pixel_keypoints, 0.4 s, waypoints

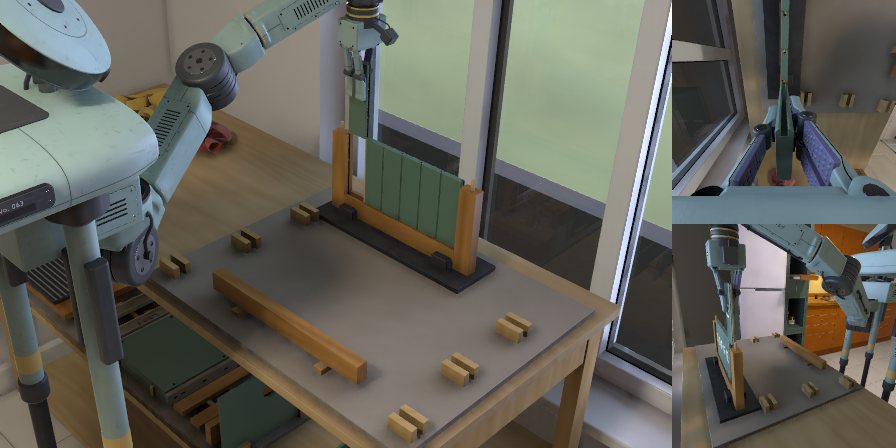R 48 -271 1829, -2 85 52, -71 35 -61, 11. Base. Camera 1036, 1 -85 -52

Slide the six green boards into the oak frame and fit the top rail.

R525218502526302500520305504 B500500500
